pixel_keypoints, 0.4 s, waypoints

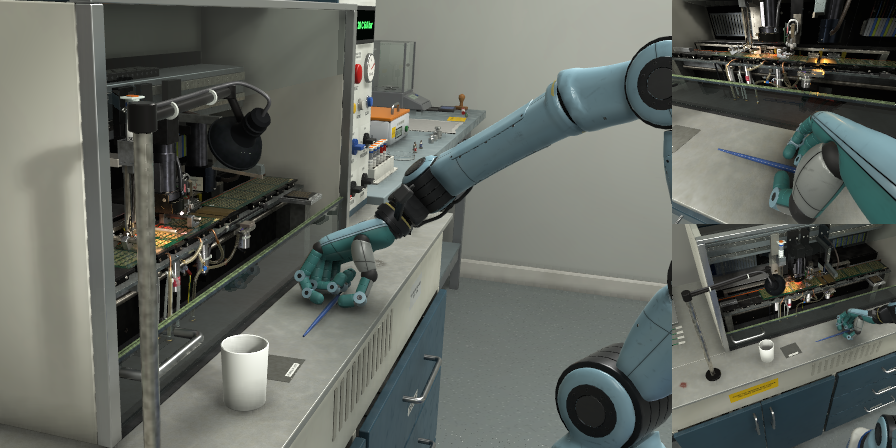R -10 132 1251, -19 94 -27, -95 -11 29, 11, tips 21 35 128, 21 76 130, 7 52 89, -12 48 78, -25 46 71. Camera 1353, 3 -96 -26

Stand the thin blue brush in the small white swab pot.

R507519501503628500482624501t500500500i500500500m500500500r500500501l500500500
